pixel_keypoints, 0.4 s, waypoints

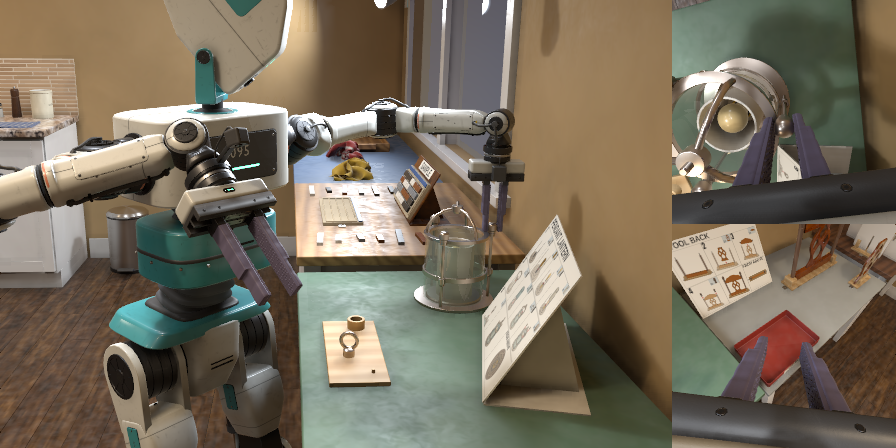R -78 85 954, 52 77 -36, -72 18 -67, 42. L 389 5 1804, -1 96 27, 100 1 -1, 24. Base. Camera 682, 1 -96 -27

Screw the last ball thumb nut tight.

R398490500 L657431500658503496651500504 B500500500
